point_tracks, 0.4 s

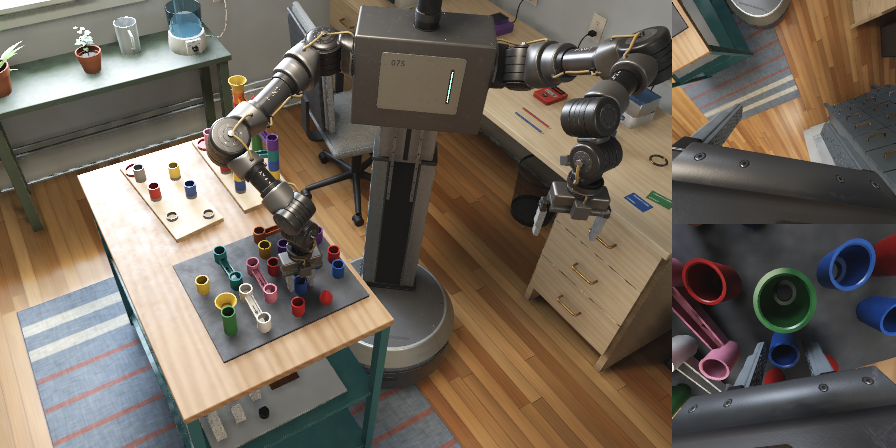R -98 164 1701, -3 71 71, 93 -24 29, 48. L 497 17 1342, -3 71 70, 99 10 -6, 110. Base. Camera 1368, 3 -70 -71
0: (299.1, 253.3, 1.616)
1: (287.8, 285.9, 1.691)
2: (311.0, 279.2, 1.711)
10: (580.7, 189.3, 1.258)
11: (594.1, 233.6, 1.338)
12: (533.4, 227.6, 1.346)
base: (0.000, 0.000, 0.000)

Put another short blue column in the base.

0: (299.1, 253.2, 1.616)
1: (294.2, 283.9, 1.696)
2: (304.7, 280.9, 1.705)
10: (580.5, 189.3, 1.258)
11: (594.0, 233.6, 1.338)
12: (533.3, 227.7, 1.346)
